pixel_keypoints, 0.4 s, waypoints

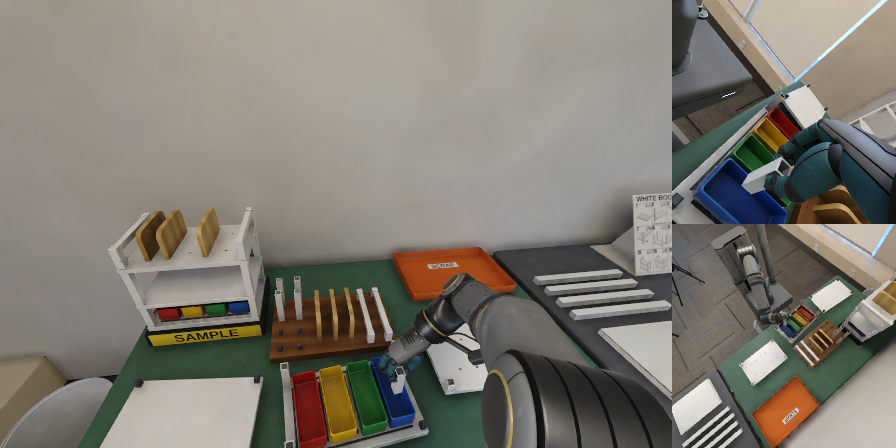R 128 304 556, 0 85 53, -98 10 -17, 13, tips 13 26 104, 18 51 106, 4 52 105. Base. Camera 1439, 0 -86 -52

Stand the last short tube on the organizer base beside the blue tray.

R606708458598760459589764463t502515495i498489496m500495498 B500500500
